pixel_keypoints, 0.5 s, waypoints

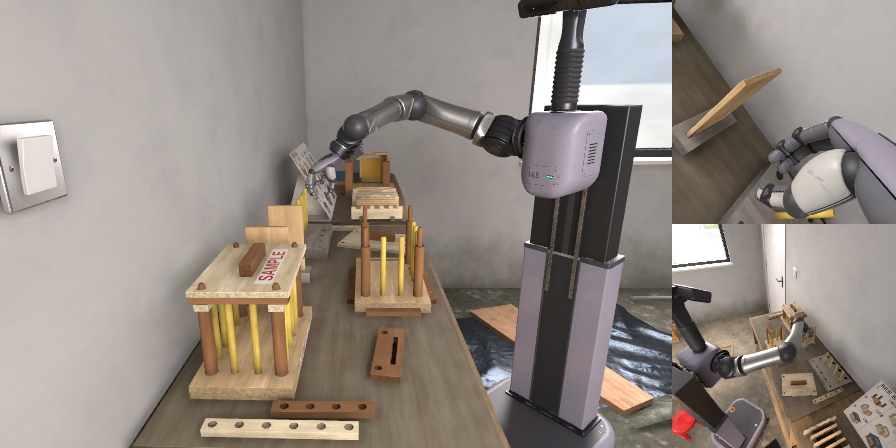R -38 -81 1189, 2 95 30, -100 4 -6, 20, tips 12 23 105, 20 56 105, 5 56 106, -8 34 55. Base. Camera 483, -2 -96 -28

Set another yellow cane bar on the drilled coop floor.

R461385611471444605455444609t500500500i500500500m500500500r500500500 B500500500
